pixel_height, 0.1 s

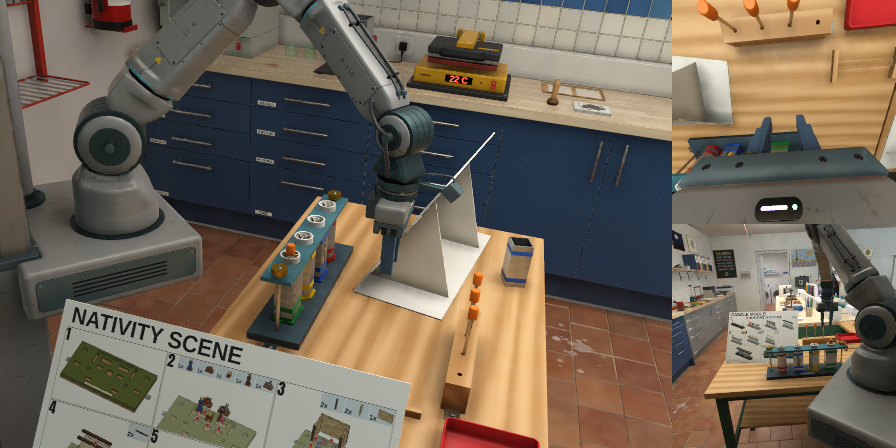R 129 523 922, 1 100 1, -26 1 -96, 34. Base. Camera 714, 3 45 89, 100 -8 0

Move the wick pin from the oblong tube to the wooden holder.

R357248195500500501500 B500500500
